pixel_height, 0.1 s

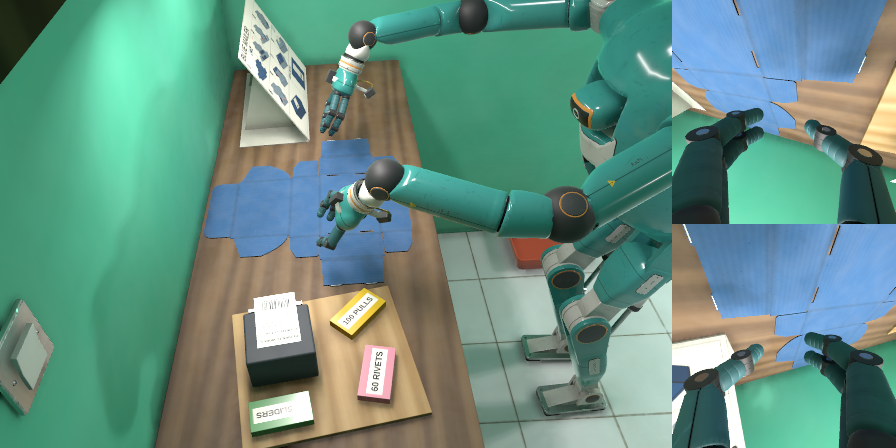R -71 812 1248, -43 83 -36, 19 -30 -93, 45, tips 0 -31 145, 12 30 146, -12 30 146. L -69 802 858, -51 78 36, -17 32 -93, 45, tips 0 32 146, 12 -31 147, -12 -31 147. Base. Camera 907, -4 68 73, 100 6 0

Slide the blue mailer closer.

R320138059500500500501t500500500i500500500m500500500 L320241065500500500501t500500500i500500500m500500500 B500500500
